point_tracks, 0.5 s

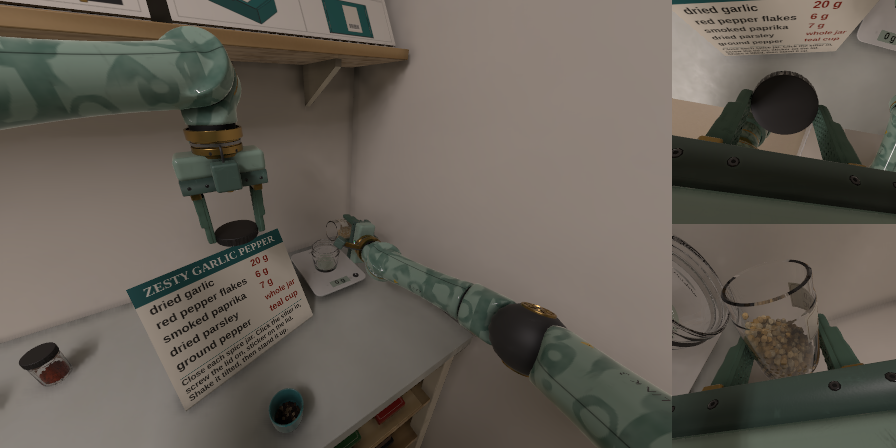R 30 12 748, -39 -37 84, 13 -93 -35, 60. L -159 7 390, 0 88 48, 87 -24 43, 64. Base. Camera 507, 0 -88 -48
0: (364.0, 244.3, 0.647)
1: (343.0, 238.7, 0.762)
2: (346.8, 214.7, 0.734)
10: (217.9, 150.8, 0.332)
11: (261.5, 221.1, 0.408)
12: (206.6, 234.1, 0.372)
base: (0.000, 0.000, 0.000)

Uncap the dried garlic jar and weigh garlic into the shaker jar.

0: (363.6, 244.3, 0.646)
1: (342.9, 237.2, 0.760)
2: (346.2, 216.2, 0.735)
10: (217.6, 150.7, 0.332)
11: (258.3, 221.8, 0.405)
12: (210.0, 233.3, 0.373)
